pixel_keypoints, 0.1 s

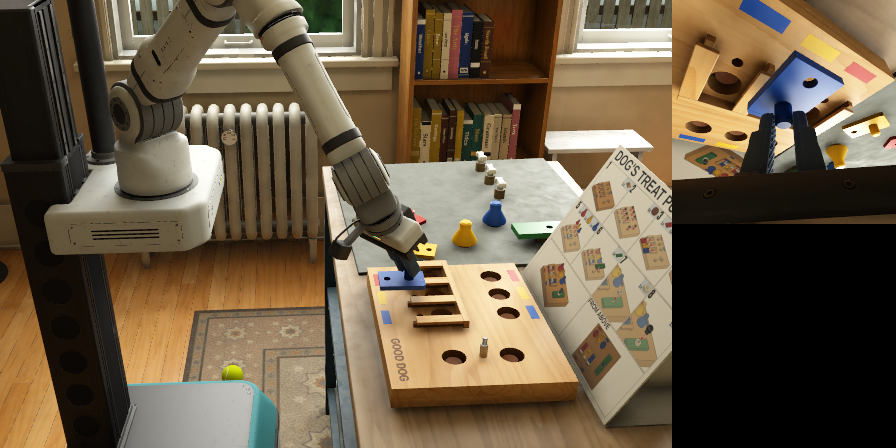R 119 69 1282, 37 62 70, -67 -34 66, 15. Base. Camera 751, 0 -89 -45

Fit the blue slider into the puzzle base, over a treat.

R532520476562590482552583474 B500500500
